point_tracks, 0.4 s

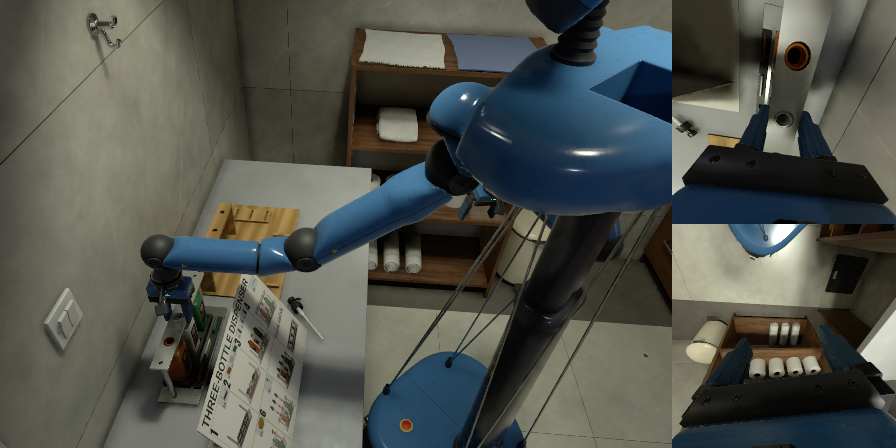R 449 -32 1566, -16 58 80, -97 7 -24, 94. L -389 225 1214, -2 74 67, -100 -7 4, 42. Base. Camera 1979, 2 -74 -67
0: (491.2, 189.0, 1.471)
1: (491.5, 211.9, 1.580)
2: (459.4, 214.1, 1.552)
10: (167.7, 281.9, 1.133)
11: (165.5, 312.9, 1.215)
12: (190.1, 314.8, 1.213)
base: (0.000, 0.000, 0.000)

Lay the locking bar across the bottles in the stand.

0: (491.3, 189.0, 1.471)
1: (491.5, 211.9, 1.580)
2: (459.5, 214.1, 1.552)
10: (168.6, 284.3, 1.140)
11: (168.8, 315.2, 1.222)
12: (188.2, 316.7, 1.220)
